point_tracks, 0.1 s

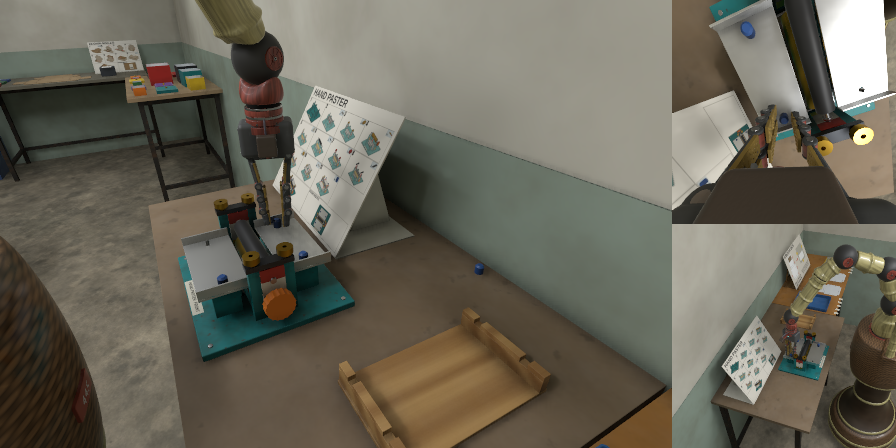R -116 -21 733, 3 88 48, -99 10 -12, 23. Base. Camera 433, -3 -87 -49
0: (267.9, 152.5, 0.675)
1: (285.9, 211.3, 0.735)
2: (263.7, 213.3, 0.730)
base: (0.000, 0.000, 0.000)

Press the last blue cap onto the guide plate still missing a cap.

0: (271.8, 144.5, 0.661)
1: (291.6, 204.6, 0.723)
2: (266.5, 207.6, 0.715)
